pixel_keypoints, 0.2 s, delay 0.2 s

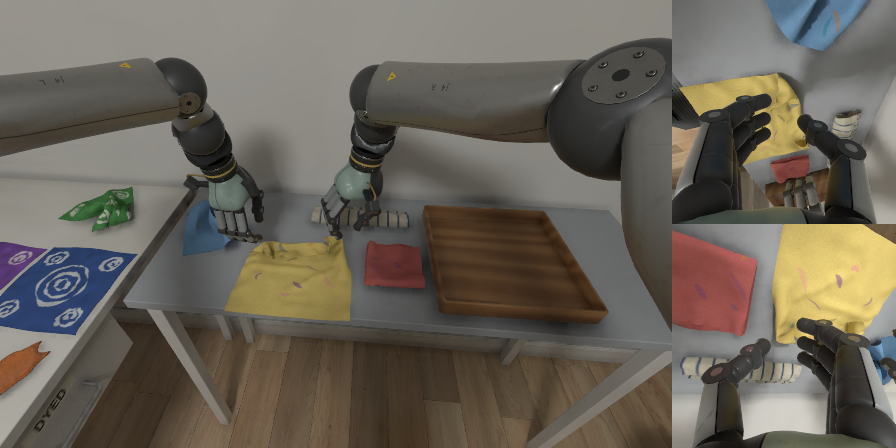R 23 1 682, -19 74 64, -95 3 -32, 30, tips 0 -25 145, 23 23 146, 0 23 146, -23 23 147. L -174 3 686, 17 64 75, 30 -76 58, 30, tips 0 25 145, 23 -23 147, 0 -23 147, -23 -23 147. Base. Camera 551, 0 -76 -66

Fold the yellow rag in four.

R520429478521496493498506481t500499500i500500500m500500500r500499500 L393436484418483494410515485t500501500i500500500m500499500r500500500 B500500500
